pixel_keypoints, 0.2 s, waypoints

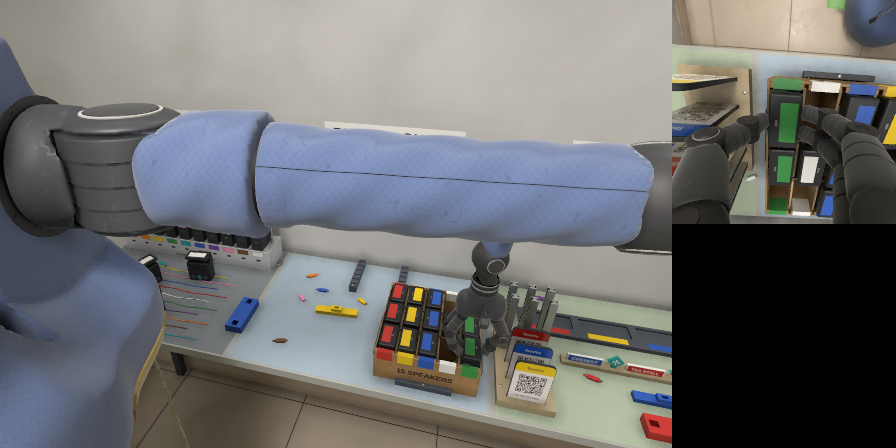R 332 297 1062, 1 86 51, -96 -12 24, 37, tips 0 -30 176, 15 30 178, -15 30 178. Base. Camera 923, -1 -86 -51

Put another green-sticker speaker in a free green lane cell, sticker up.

R642627502643684504625680501t500510497i500492498m500491497 B500500500
